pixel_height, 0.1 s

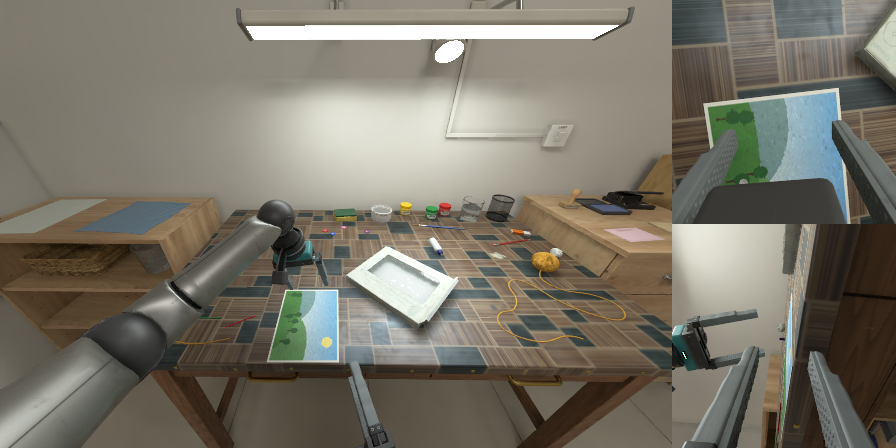R 36 470 227, -25 -1 97, 0 100 1, 42. L -71 418 423, 17 96 24, 98 -17 -3, 80. Camera 481, 0 50 87, 100 0 0

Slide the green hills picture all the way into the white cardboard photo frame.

R349376010500499500500 L308286046509511511500
